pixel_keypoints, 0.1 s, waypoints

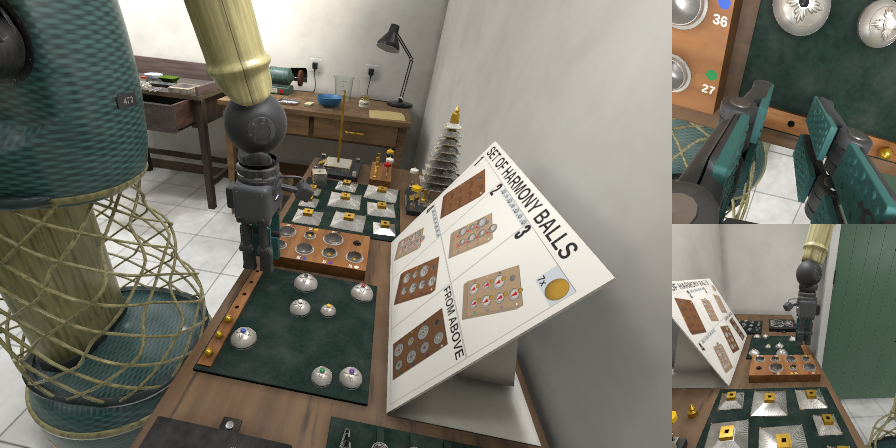R -131 54 588, -8 85 52, -15 50 -85, 28. Camera 429, 8 -85 -52

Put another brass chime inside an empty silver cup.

R393486393405568408393597401
